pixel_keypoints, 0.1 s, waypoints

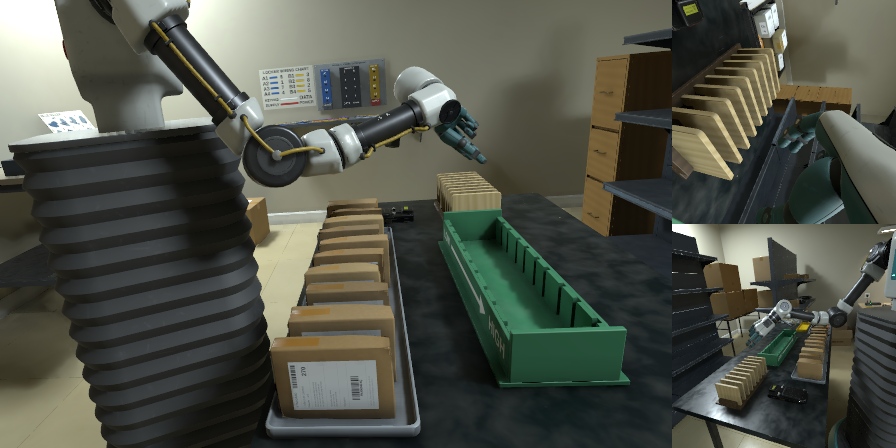R 301 -149 917, 77 62 15, 7 -32 95, 69, tips 15 4 124, 24 86 125, 6 90 125, -10 40 66, -22 39 60. Base. Camera 1093, -9 -95 -31

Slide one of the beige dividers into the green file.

R606347501641417524635409494t500516500i500484500m500484500r500500501l500499500 B500500500
